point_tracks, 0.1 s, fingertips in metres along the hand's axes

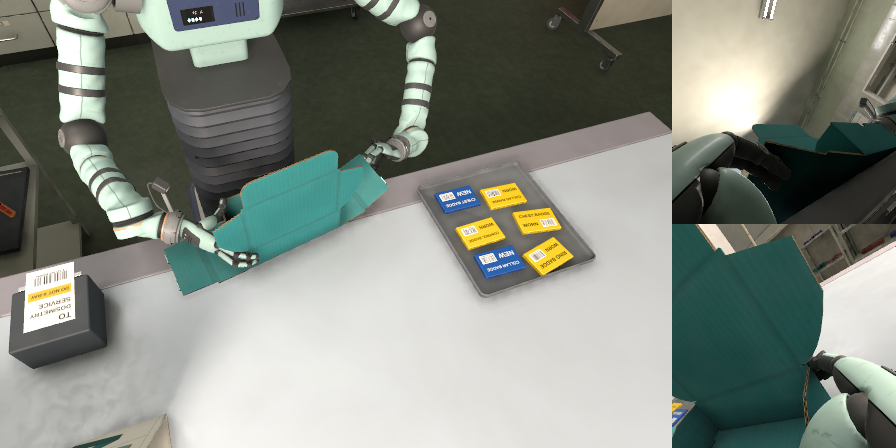R -177 5 863, 82 -29 50, 51 77 -38, 81, tips 12 -31 89, 18 110 90, 4 111 91. L 63 -114 1036, -57 81 -16, 19 32 93, 58, tips 12 -4 104, 18 -74 106, 3 -75 105. Base. Camera 1541, 3 -59 -81
0: (182.1, 245.3, 0.803)
1: (232.5, 206.0, 0.882)
2: (254.8, 246.2, 0.843)
3 thumb: (0.012, -0.031, 0.089)
4 index: (0.018, 0.110, 0.090)
5 middle: (0.004, 0.111, 0.091)
10: (390.4, 134.0, 1.056)
11: (364.3, 180.9, 1.073)
12: (359.8, 166.6, 1.000)
13 thumb: (0.012, -0.004, 0.104)
14 index: (0.018, -0.074, 0.106)
15 middle: (0.003, -0.075, 0.105)
base: (0.000, 0.000, 0.000)

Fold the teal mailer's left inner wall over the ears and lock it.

0: (182.9, 246.2, 0.807)
1: (233.1, 207.3, 0.886)
2: (255.2, 246.8, 0.846)
3 thumb: (-0.001, -0.029, 0.088)
4 index: (0.018, 0.109, 0.090)
5 middle: (0.003, 0.110, 0.091)
10: (386.2, 129.9, 1.030)
11: (358.9, 177.7, 1.045)
12: (354.4, 162.0, 0.972)
13 thumb: (0.013, -0.003, 0.104)
14 index: (0.018, -0.075, 0.106)
15 middle: (0.003, -0.076, 0.105)
